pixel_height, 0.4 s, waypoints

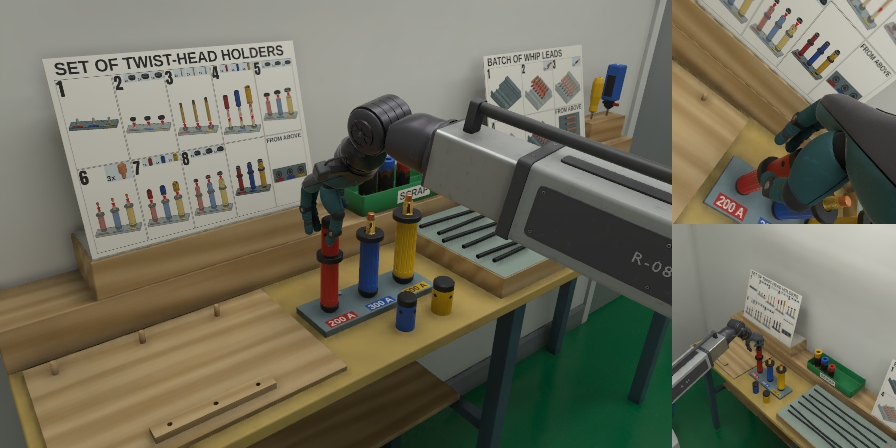R -17 393 803, 0 100 1, -60 -1 80, 35, tips 18 24 122, 23 74 123, 6 74 122, -8 32 78, -18 32 70. Base. Camera 572, 1 43 90, 100 -1 0

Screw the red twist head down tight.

R329226179501500500503t498497500i500499500m500499500r500500499l500500499 B500500500
